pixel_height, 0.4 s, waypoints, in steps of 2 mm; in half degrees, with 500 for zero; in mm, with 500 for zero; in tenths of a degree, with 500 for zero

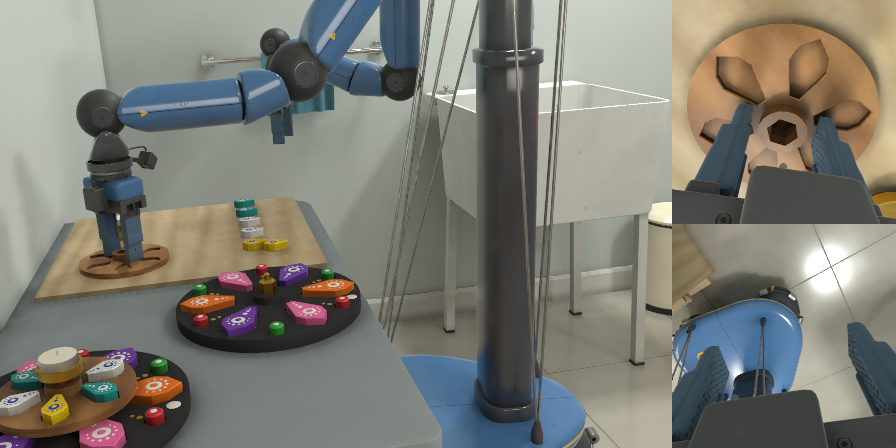R -153 328 1831, 0 100 0, 14 0 99, 94. L -371 376 1134, 0 100 0, -79 0 61, 48. Base. Camera 1207, -2 30 95, 100 6 0

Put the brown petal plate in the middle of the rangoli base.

L122249415500499500481 B500500500
